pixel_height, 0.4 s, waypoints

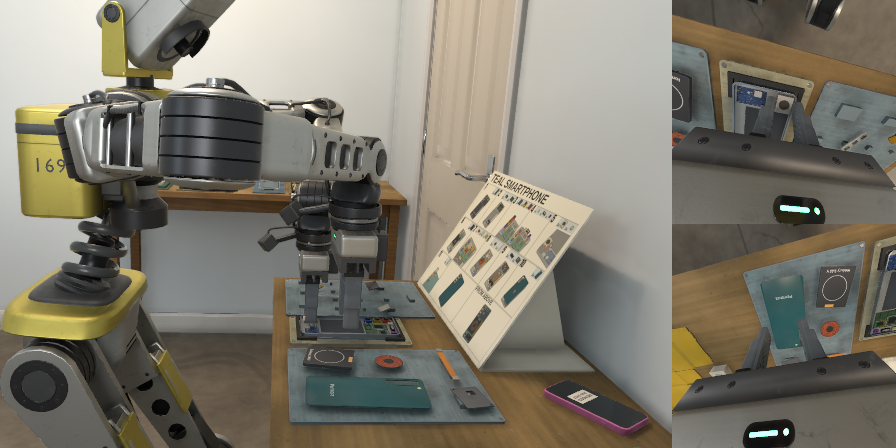R 33 297 777, 0 100 0, -10 0 99, 40. L -25 398 1034, 0 100 -1, -9 1 100, 25. Base. Camera 423, 1 22 98, 100 -5 0

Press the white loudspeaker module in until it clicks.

L310309029501500500475 B500500500
